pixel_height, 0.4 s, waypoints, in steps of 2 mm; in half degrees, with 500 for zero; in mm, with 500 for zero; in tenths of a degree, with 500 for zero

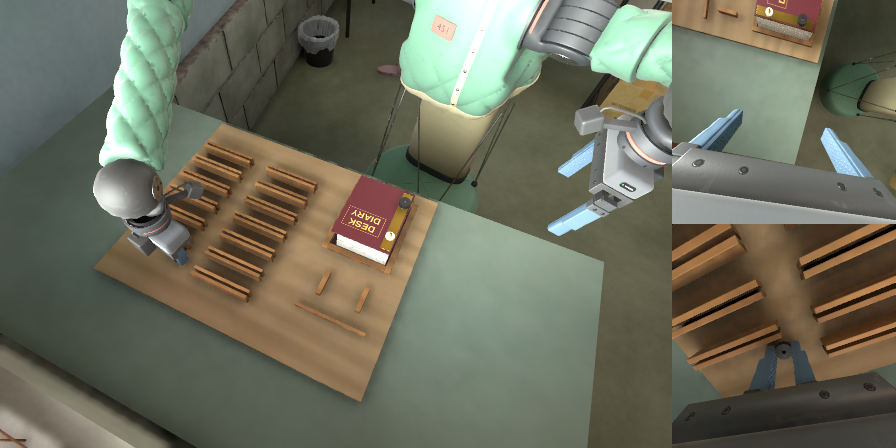R -292 661 339, 0 100 0, 83 0 -56, 21. L 356 456 339, -22 97 10, 41 0 91, 110. Base. Camera 1530, 2 85 53, 100 -2 0

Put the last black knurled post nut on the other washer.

R185237466500500500479 L564195537 B500500500
